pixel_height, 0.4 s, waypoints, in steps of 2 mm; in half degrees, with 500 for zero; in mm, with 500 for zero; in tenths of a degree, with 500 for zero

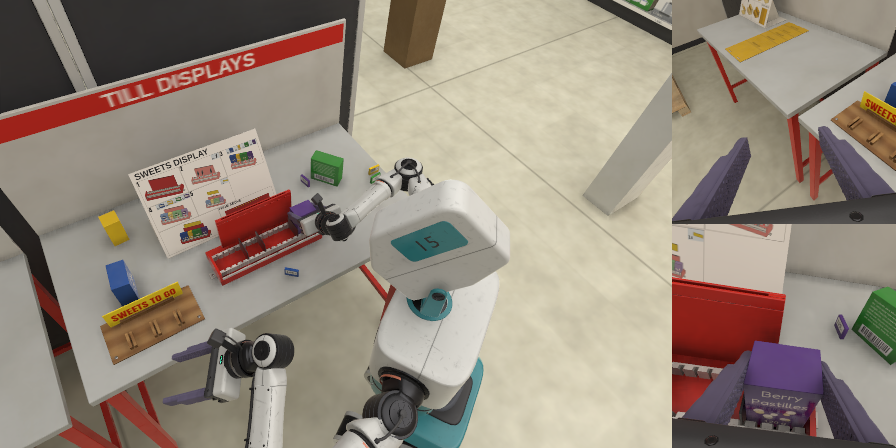R -56 1144 941, -44 57 69, 84 0 54, 71. L -287 949 319, -82 57 -1, -2 -1 100, 79. Base. Camera 2108, 4 79 61, 100 -5 0

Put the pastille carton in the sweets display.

R301210482500500500512 L175378579
